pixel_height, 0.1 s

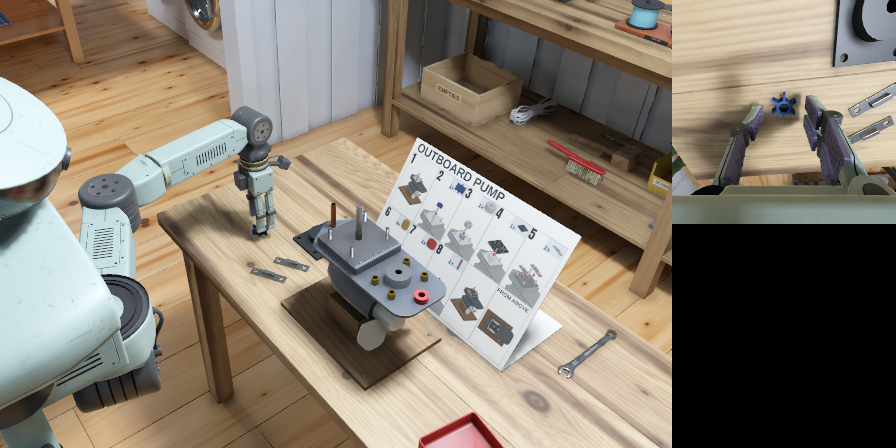R -177 959 1208, 0 100 0, 52 0 -85, 52. Base. Camera 1008, 0 63 78, 100 0 0

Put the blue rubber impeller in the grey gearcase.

R259220034500505500500 B500500500
